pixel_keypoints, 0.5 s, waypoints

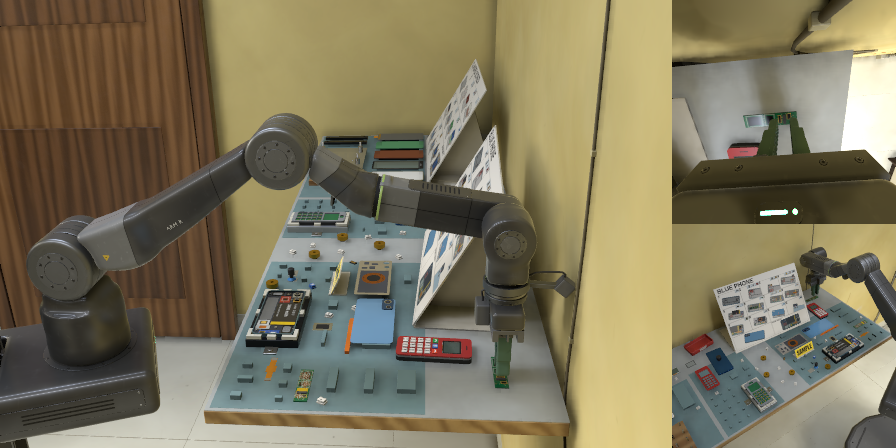R 265 222 1174, 4 92 39, -11 39 -91, 16. Base. Camera 712, -4 -92 -39

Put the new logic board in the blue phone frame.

R666622505663710505665729505 B500500500
